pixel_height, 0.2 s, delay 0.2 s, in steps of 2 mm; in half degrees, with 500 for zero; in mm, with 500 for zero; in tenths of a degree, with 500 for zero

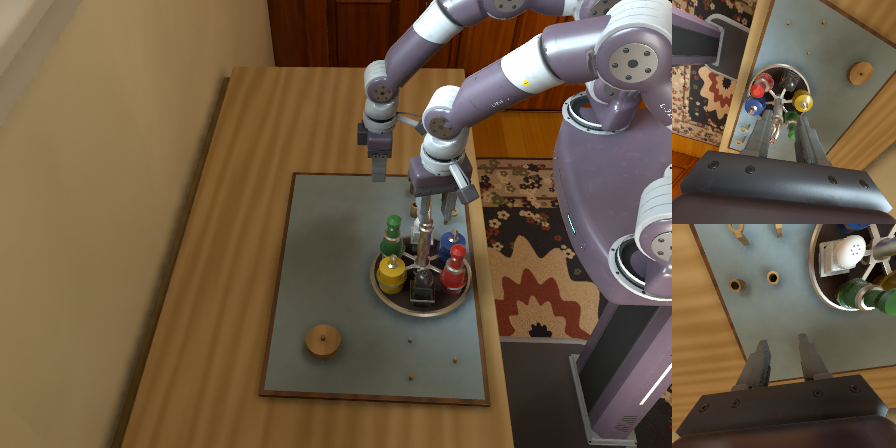R 66 913 960, 0 100 0, -5 0 -100, 40. L 151 805 730, 0 100 1, -98 0 -17, 34. Base. Camera 1873, -2 75 66, 100 3 0

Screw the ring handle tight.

R378168480500500500500 L438255530499446500516 B500500500
